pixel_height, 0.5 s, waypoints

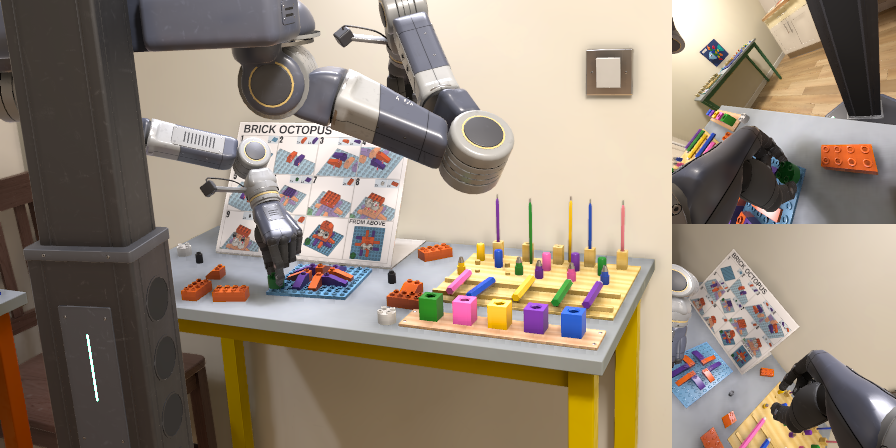R 98 288 1614, 0 100 0, 11 0 99, 9, tips 15 30 124, 15 64 126, 6 43 74, -10 40 66, -22 40 59. L -156 566 1659, 0 100 0, -43 0 90, 15, tips 13 -27 124, 15 -68 125, 6 -45 62, -10 -43 56, -22 -42 51. Base. Camera 600, -2 27 96, 100 7 0

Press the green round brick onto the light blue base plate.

R402125312500500500499t500499500i500499500m500500500r500500500l500500500 L274277031501499500485t501483495i502517495m500500500r500500500l500500500 B500500500
